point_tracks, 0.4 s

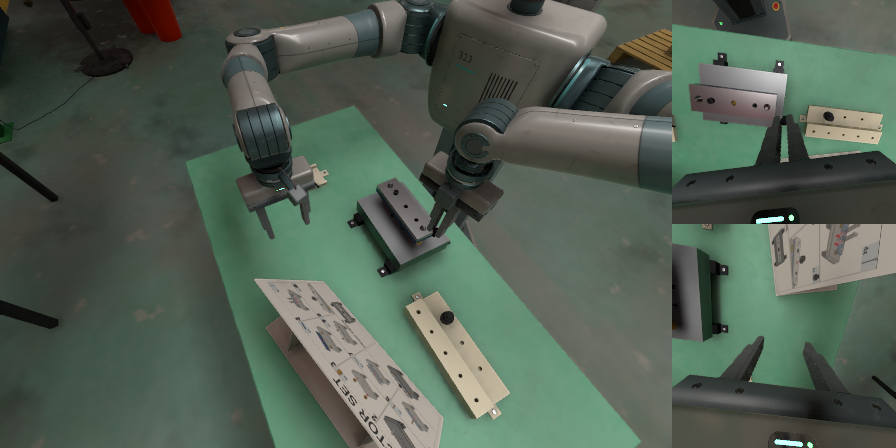R -106 2 660, 1 54 84, -90 38 -23, 72. L 216 9 639, 2 54 84, 67 62 -41, 10. Base. Camera 741, -1 -54 -84
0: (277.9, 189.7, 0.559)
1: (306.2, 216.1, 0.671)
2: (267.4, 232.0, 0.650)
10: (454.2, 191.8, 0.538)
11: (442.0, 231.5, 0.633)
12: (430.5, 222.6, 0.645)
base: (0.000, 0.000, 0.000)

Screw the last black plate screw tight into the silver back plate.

0: (277.7, 189.5, 0.559)
1: (306.0, 216.0, 0.671)
2: (267.2, 231.9, 0.650)
10: (432.6, 172.5, 0.585)
11: (422.8, 210.1, 0.683)
12: (415.6, 205.2, 0.691)
